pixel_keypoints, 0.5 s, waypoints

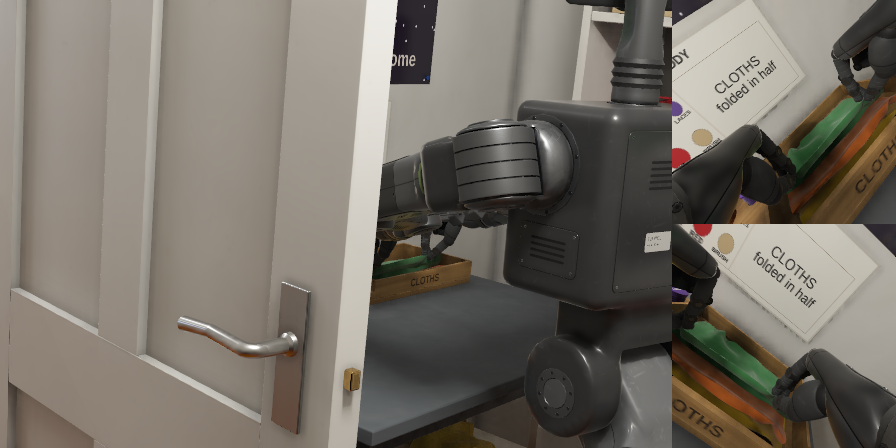R 187 54 2182, -41 81 43, -68 -58 44, 0, tips 15 37 125, 24 48 125, 8 49 125, -10 43 56, -22 42 50. L 61 72 2053, -27 80 54, 40 60 -69, 0, tips 16 -35 123, 23 -45 124, 6 -44 123, -10 -43 56, -22 -42 51. Base. Camera 537, 8 -98 -20

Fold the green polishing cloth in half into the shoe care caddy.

R619469499596547499589538499t503526489i497490495m497489494r499500500l500500500 L552481500535562499530553499t502480493i497509496m498507495r500500500l500500500 B500500500
